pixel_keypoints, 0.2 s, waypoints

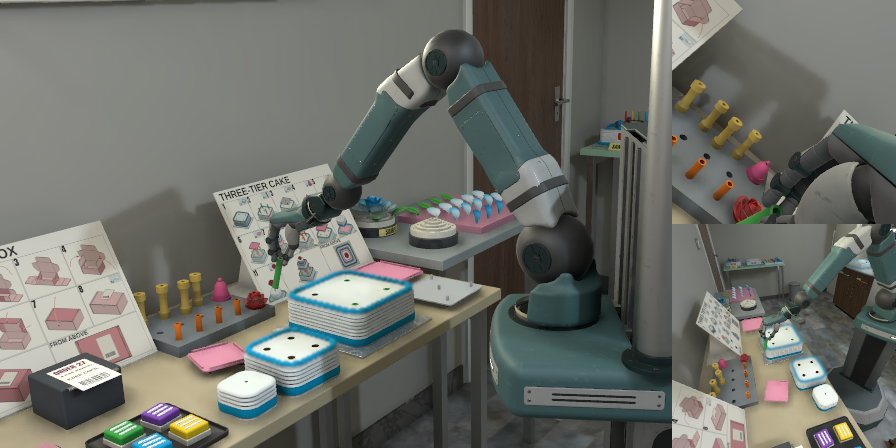R -115 69 1665, -18 87 45, -70 -44 57, 5, tips 15 36 124, 24 56 125, 6 56 125. Base. Camera 1413, -5 -97 -25

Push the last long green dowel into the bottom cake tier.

R491481503483556507478549505t500505498i499499500m500497499 B500500500
